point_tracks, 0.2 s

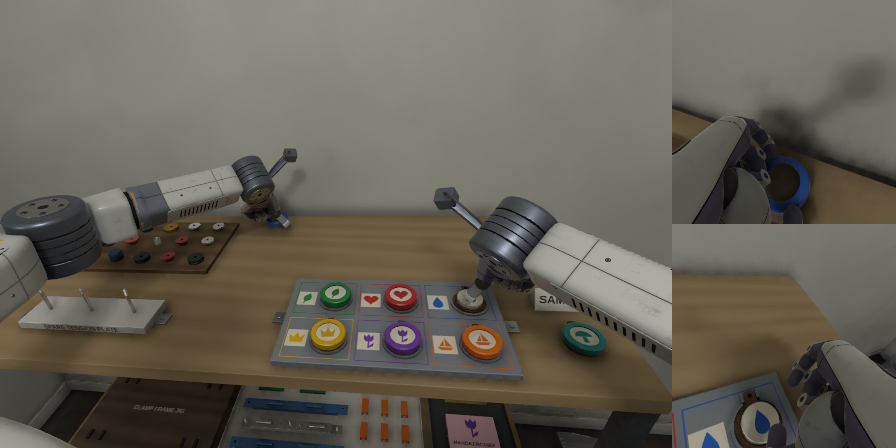R 243 104 599, -13 70 70, 78 -37 51, 25, tips 17 19 106, 17 75 108, 6 43 71, -10 41 61, -22 40 56. L -143 -11 914, 38 64 67, 62 36 -70, 32, tips 16 -14 109, 16 -79 109, 6 -44 70, -10 -40 62, -21 -39 57. Base. Camera 458, -7 -86 -51
0: (517.1, 237.2, 0.515)
1: (474.4, 292.6, 0.587)
2: (490.1, 279.9, 0.611)
3: (0.017, 0.019, 0.106)
4: (0.017, 0.075, 0.108)
5: (0.006, 0.043, 0.071)
6: (-0.010, 0.041, 0.061)
7: (-0.022, 0.040, 0.056)
10: (252.7, 185.1, 0.834)
11: (283.4, 222.5, 0.896)
12: (273.1, 215.3, 0.932)
13: (0.016, -0.014, 0.109)
14: (0.016, -0.079, 0.109)
15: (0.006, -0.044, 0.070)
16: (-0.010, -0.040, 0.062)
17: (-0.021, -0.039, 0.057)
base: (0.000, 0.000, 0.000)

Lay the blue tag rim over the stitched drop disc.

0: (531.7, 237.6, 0.511)
1: (487.5, 293.6, 0.583)
2: (503.5, 281.2, 0.606)
4: (0.017, 0.074, 0.108)
5: (0.006, 0.043, 0.073)
6: (-0.010, 0.041, 0.063)
7: (-0.022, 0.040, 0.058)
10: (256.0, 176.3, 0.811)
11: (286.0, 214.9, 0.875)
12: (279.0, 209.4, 0.902)
13: (0.016, -0.018, 0.107)
14: (0.016, -0.076, 0.108)
15: (0.006, -0.044, 0.067)
16: (-0.010, -0.041, 0.059)
17: (-0.021, -0.039, 0.055)
